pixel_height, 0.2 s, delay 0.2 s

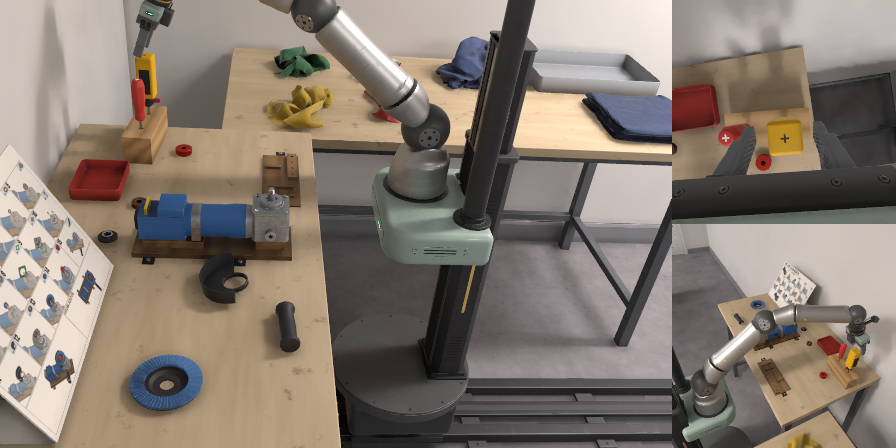R -423 601 1624, -35 94 0, -1 0 100, 62. Camera 847, 5 55 83, 100 -8 0

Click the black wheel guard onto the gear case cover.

R141043254
